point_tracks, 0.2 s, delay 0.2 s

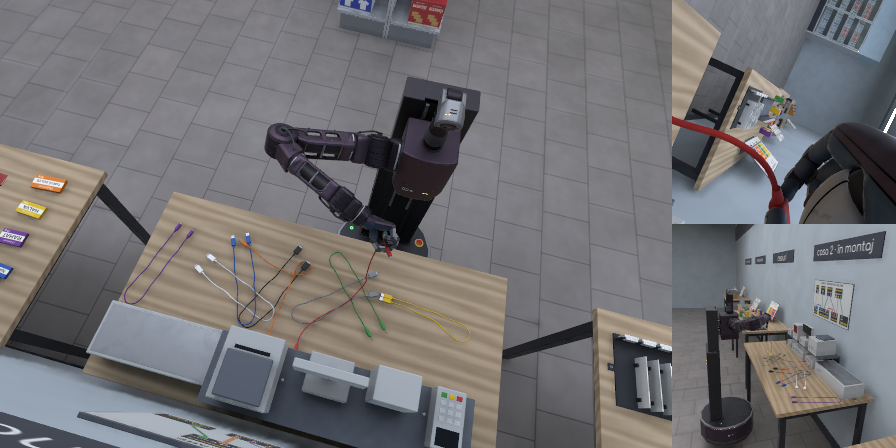R 151 80 1131, 26 97 -3, 95 -25 18, 2, tips 16 28 91, 15 47 92, 6 37 53, -9 35 47, -18 35 43. Base. Camera 2210, 6 -43 -90
0: (377.1, 210.3, 1.135)
1: (384.6, 252.1, 1.129)
2: (391.8, 250.1, 1.133)
3: (0.016, 0.028, 0.091)
4: (0.015, 0.047, 0.092)
5: (0.006, 0.037, 0.053)
6: (-0.009, 0.035, 0.047)
7: (-0.018, 0.035, 0.043)
base: (0.000, 0.000, 0.000)

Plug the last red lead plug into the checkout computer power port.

0: (345.9, 197.8, 1.158)
1: (351.3, 238.9, 1.151)
2: (357.9, 237.5, 1.154)
3: (0.019, 0.051, 0.074)
4: (0.021, 0.026, 0.073)
5: (0.006, 0.038, 0.053)
7: (-0.018, 0.034, 0.044)
